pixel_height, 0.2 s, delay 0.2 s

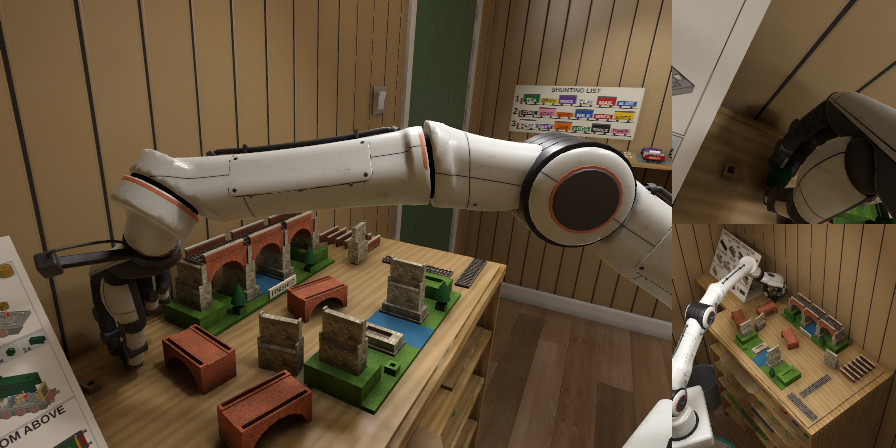R -293 373 532, -2 100 2, -68 -3 73, 22, tips 22 44 177, 34 87 178, 9 87 179, -14 57 94, -30 55 84. Base. Camera 417, 1 32 95, 100 -2 0

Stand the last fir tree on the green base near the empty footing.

R128346044500500500483t501510497i499496499m500496498r500500496l501500496 B500500500
